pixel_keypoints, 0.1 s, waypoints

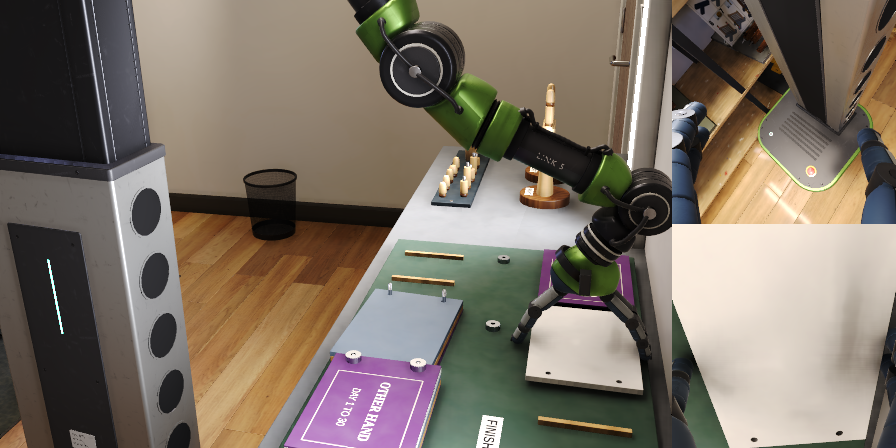R 351 174 1106, 6 93 37, 96 6 -29, 126, tips 0 -87 138, 12 87 139, -12 87 139. L -401 117 1364, 46 85 -28, -89 45 -9, 126, tips 0 75 145, 12 -74 147, -12 -74 147. Base. Camera 612, -4 -93 -37

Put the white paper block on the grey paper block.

R741565502683669502789687503t500500500i500499501m500499500 L250511500237625500312569500 B500500500
